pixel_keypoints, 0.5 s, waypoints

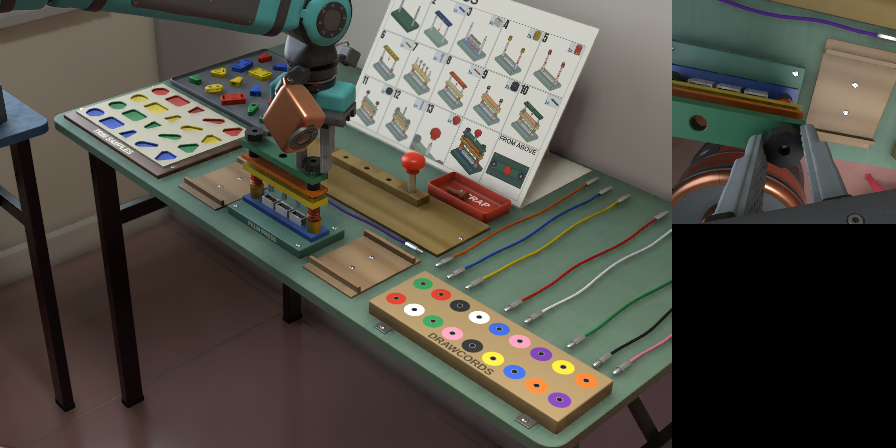R -32 -90 1442, 0 85 52, 92 21 -34, 28. Base. Camera 811, 1 -85 -52

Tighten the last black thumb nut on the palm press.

R476289500459397505495413496 B500500500
